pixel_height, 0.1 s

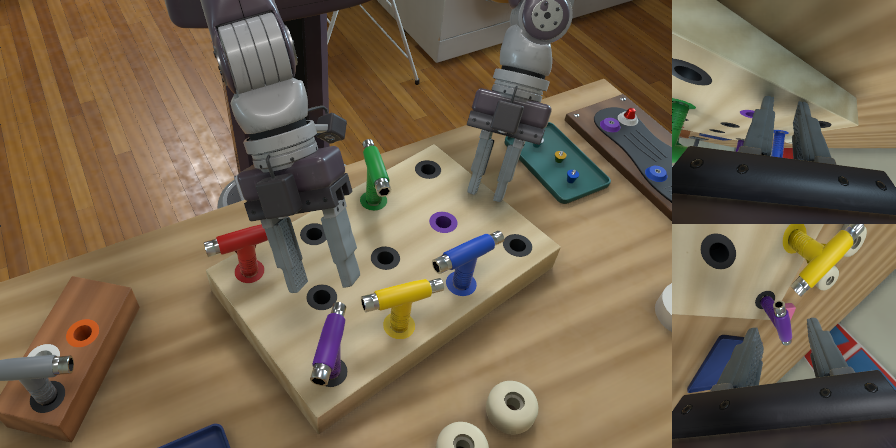R -19 533 384, 26 80 -54, 90 -41 -17, 50. L 196 627 591, -25 78 -57, 91 0 -41, 24. Camera 690, -1 76 65, 100 1 0

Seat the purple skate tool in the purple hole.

R318297145499504495500 L485189059500500500501
